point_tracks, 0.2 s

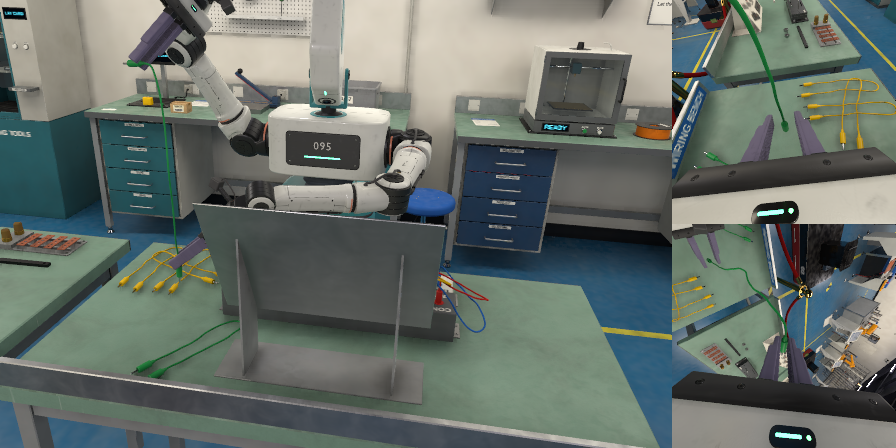R -403 -338 1119, -61 78 -9, -33 -36 -87, 13. L -363 80 1269, -77 52 36, 16 -38 91, 39. Base. Camera 725, 3 -92 -39
0: (176.4, 15.1, 1.130)
1: (144.0, 63.6, 1.133)
2: (133.9, 53.7, 1.104)
10: (215.0, 230.6, 1.226)
11: (184.5, 251.8, 1.295)
12: (173.9, 262.9, 1.242)
base: (0.000, 0.000, 0.000)

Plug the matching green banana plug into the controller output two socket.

0: (176.6, 15.0, 1.130)
1: (142.3, 61.7, 1.128)
2: (136.0, 55.6, 1.110)
10: (217.3, 237.8, 1.231)
11: (186.8, 258.6, 1.300)
12: (176.4, 269.9, 1.247)
